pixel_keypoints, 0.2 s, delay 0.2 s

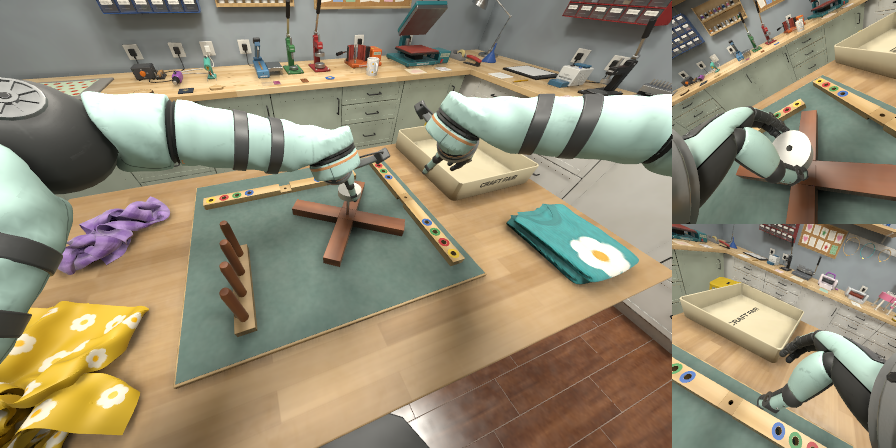R 243 -132 523, -15 30 94, 94 -24 23, 59, tips 13 3 105, 20 75 105, 5 76 105. L 31 -83 535, 34 55 76, 33 69 -64, 51, tips 13 -8 105, 20 -72 105, 6 -72 105. Base. Head -5 37. Camera 456, 1 -68 -74

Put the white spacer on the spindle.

R640362499586419498617409501t500500500i500500500m500500500 L493390507516460515508439497t500492500i500503500m500504500 B500500500 E500499
